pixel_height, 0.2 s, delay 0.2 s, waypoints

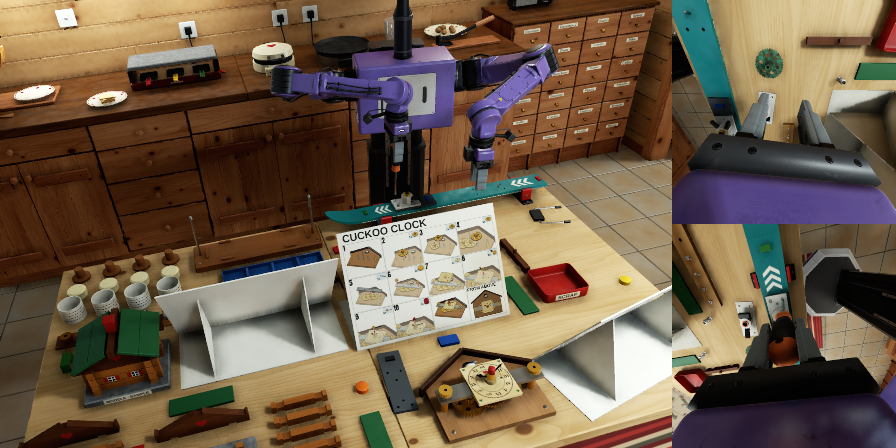R 133 841 1580, -3 100 2, -24 -2 97, 33. L 363 868 1437, 0 100 1, 7 1 -100, 42. Base. Camera 1078, -4 57 82, 100 6 0

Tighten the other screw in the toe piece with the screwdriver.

R394154237499372500468 L477181210500500500500 B500500500
